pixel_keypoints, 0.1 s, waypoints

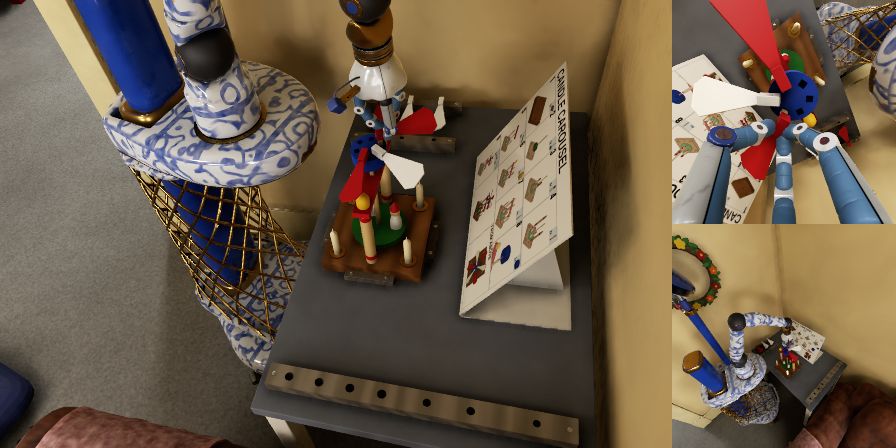R 83 -170 954, 17 57 80, -24 -77 60, 5, tips 0 -19 146, 5 3 146, -6 3 145. Base. Camera 1694, -14 -64 -75

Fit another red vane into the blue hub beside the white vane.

R540280513550368510545351513t500518491i476486481m521488483 B501500500
